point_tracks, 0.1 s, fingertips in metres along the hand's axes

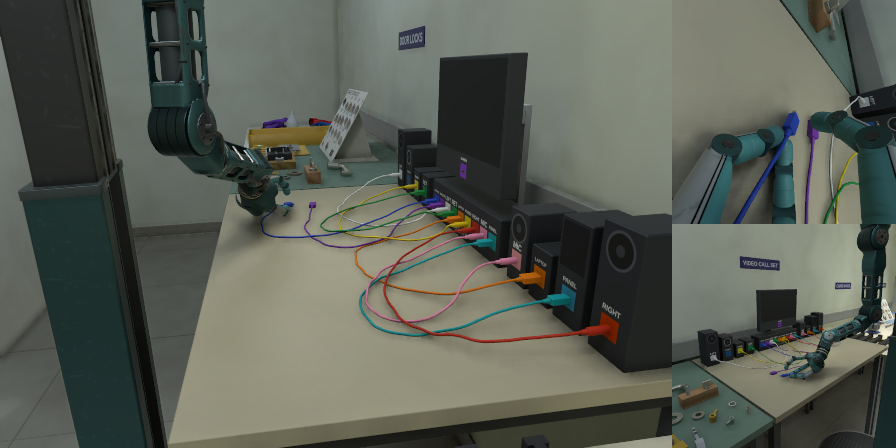R -140 -47 1287, 42 20 88, 86 -39 -32, 21, tips 0 -9 153, 34 19 154, -6 4 152. Base. Camera 1210, -3 -95 -30
0: (255.7, 193.5, 1.181)
1: (275.1, 208.1, 1.294)
2: (287.9, 202.0, 1.281)
3 thumb: (0.000, -0.009, 0.153)
4 index: (0.034, 0.019, 0.154)
5 middle: (-0.006, 0.004, 0.152)
base: (0.000, 0.000, 0.000)

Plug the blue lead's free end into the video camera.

0: (255.7, 193.4, 1.181)
1: (276.2, 207.6, 1.293)
2: (286.8, 202.4, 1.282)
3 thumb: (0.000, -0.007, 0.153)
4 index: (0.028, 0.016, 0.156)
5 middle: (-0.004, 0.002, 0.150)
